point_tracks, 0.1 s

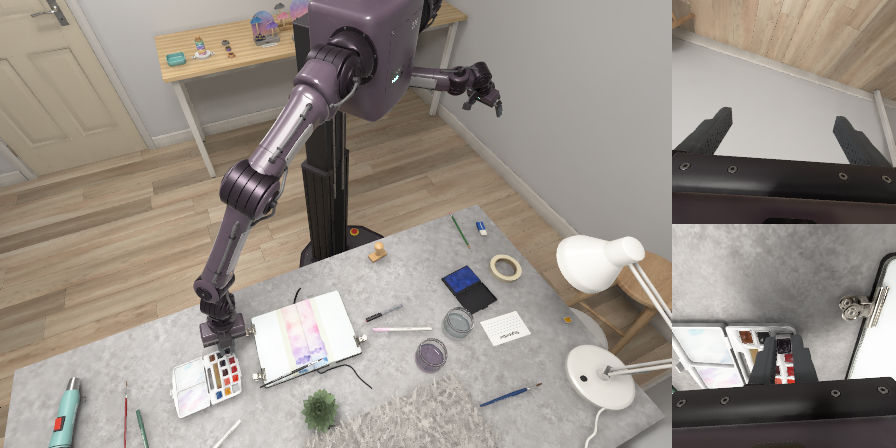R -311 359 985, -9 77 63, 91 -19 36, 16. L 591 -460 1355, 48 24 84, -61 -59 52, 110. Base. Camera 1776, -1 -61 -79
0: (221.2, 323.5, 0.909)
1: (219.8, 350.3, 0.978)
2: (232.7, 346.3, 0.991)
10: (481.3, 88.9, 1.254)
11: (471.4, 99.6, 1.389)
12: (499.2, 113.4, 1.321)
base: (0.000, 0.000, 0.000)

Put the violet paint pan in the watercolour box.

0: (219.9, 325.4, 0.905)
1: (221.0, 349.6, 0.981)
2: (232.0, 346.0, 0.991)
